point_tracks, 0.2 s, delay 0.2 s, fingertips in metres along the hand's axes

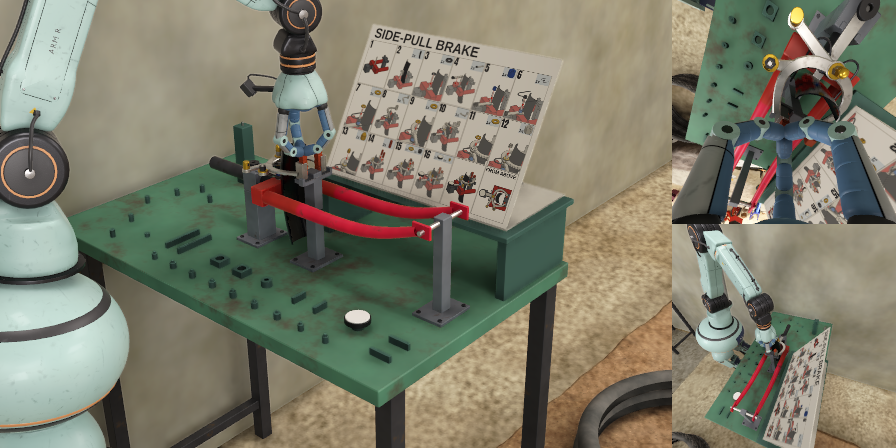R -58 -121 1670, 3 90 43, 68 -33 65, 0, tips 0 -7 134, 7 4 134, -7 4 134. Base. Camera 826, -3 -90 -43
0: (298.1, 86.0, 1.618)
1: (297.5, 154.6, 1.663)
2: (305.7, 151.3, 1.676)
3 thumb: (0.000, -0.007, 0.134)
4 index: (0.007, 0.004, 0.134)
5 middle: (-0.007, 0.004, 0.134)
base: (0.000, 0.000, 0.000)

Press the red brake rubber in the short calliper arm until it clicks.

0: (298.3, 91.2, 1.623)
1: (293.1, 161.3, 1.661)
2: (310.1, 154.4, 1.688)
3 thumb: (0.000, 0.013, 0.116)
4 index: (-0.019, -0.011, 0.106)
5 middle: (0.019, -0.011, 0.107)
